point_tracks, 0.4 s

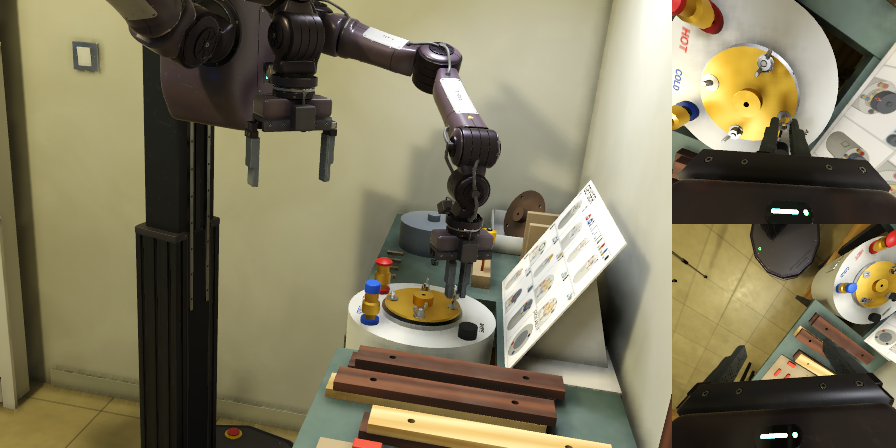R -71 -75 1076, -7 95 31, 88 -9 47, 110. L 232 130 1356, -6 95 31, 98 0 20, 15. Base. Camera 1430, 6 -95 -31
0: (292.5, 96.1, 1.039)
1: (249.3, 176.9, 1.045)
2: (325.9, 172.0, 1.106)
10: (461.7, 231.7, 1.318)
11: (462.9, 289.8, 1.359)
12: (445.9, 290.2, 1.352)
base: (0.000, 0.000, 0.000)

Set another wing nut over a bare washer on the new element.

0: (292.3, 96.3, 1.038)
1: (249.1, 177.1, 1.044)
2: (325.8, 172.2, 1.106)
10: (461.1, 234.2, 1.319)
11: (458.7, 292.3, 1.358)
12: (448.8, 292.5, 1.354)
